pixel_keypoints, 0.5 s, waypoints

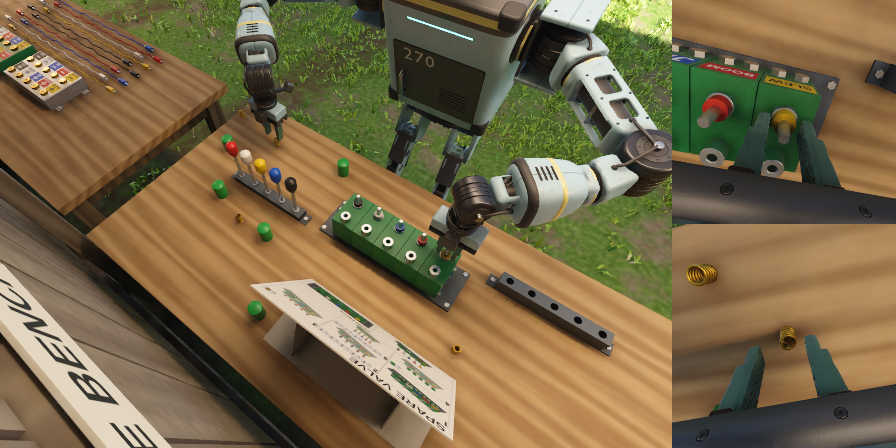R -202 -296 1186, 4 52 85, 80 49 -34, 40. L 266 63 869, 3 52 85, 80 50 -33, 28. Base. Camera 904, -3 -52 -85

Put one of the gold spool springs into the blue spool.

R432329517433367515446378516 L627488467622538471604521471 B500500500
